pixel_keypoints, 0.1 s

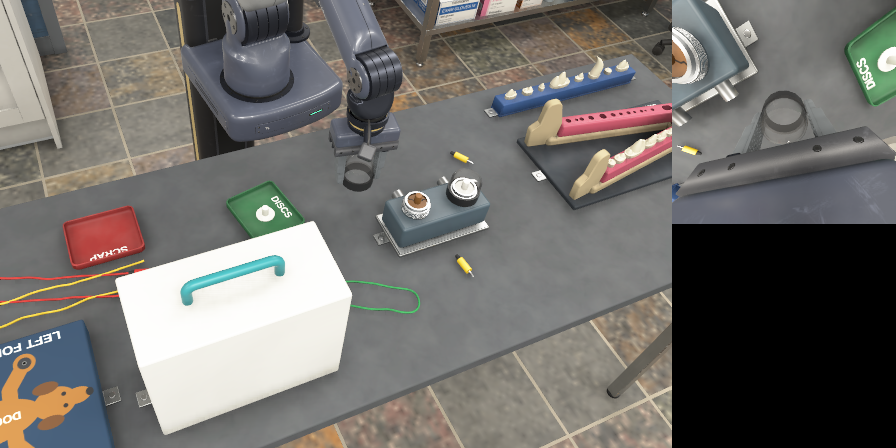R 40 -92 1141, -9 62 78, -96 14 -22, 58. Camera 1756, 8 -62 -78

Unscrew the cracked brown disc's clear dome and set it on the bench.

R524370526533436523498442526
